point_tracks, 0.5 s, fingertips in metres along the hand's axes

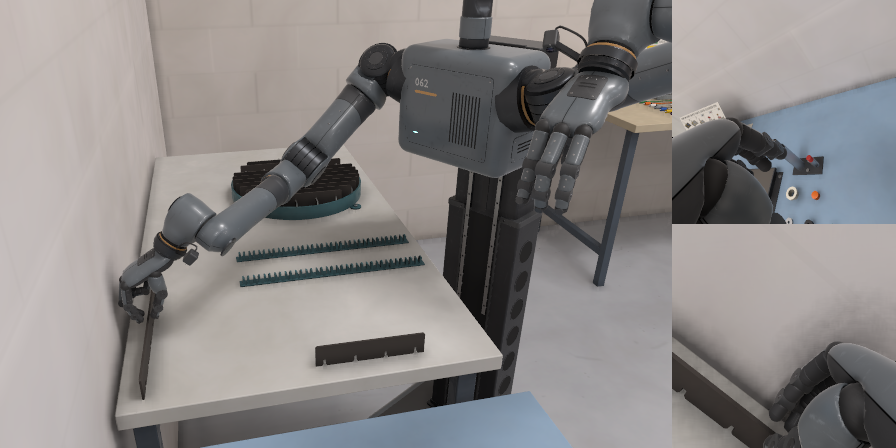R -377 177 1158, 0 90 44, -97 10 -22, 11, tips 17 33 123, 25 61 125, 6 60 124, -13 40 67. L 270 -51 722, 0 90 43, 66 -33 67, 96, tips 17 13 122, 29 -106 123, 6 -107 125, -18 -107 121. Base. Camera 725, 0 -90 -44
0: (136.9, 259.4, 1.105)
1: (153.9, 310.9, 1.161)
2: (137.6, 313.1, 1.154)
3 thumb: (0.017, 0.033, 0.123)
4 index: (0.025, 0.061, 0.125)
5 middle: (0.006, 0.060, 0.124)
6 ring: (-0.013, 0.040, 0.067)
10: (569.1, 84.6, 0.670)
11: (570.9, 169.4, 0.761)
12: (532.4, 195.4, 0.683)
13 thumb: (0.017, 0.013, 0.122)
14 index: (0.029, -0.106, 0.123)
15 middle: (0.006, -0.107, 0.125)
16 ring: (-0.018, -0.107, 0.121)
base: (0.000, 0.000, 0.000)

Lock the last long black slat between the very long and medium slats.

0: (138.2, 266.3, 1.111)
1: (155.0, 317.2, 1.167)
2: (138.8, 319.4, 1.160)
4 index: (0.024, 0.061, 0.125)
5 middle: (0.006, 0.061, 0.124)
6 ring: (-0.013, 0.040, 0.066)
10: (569.1, 84.8, 0.670)
11: (571.0, 169.6, 0.761)
12: (532.5, 195.6, 0.682)
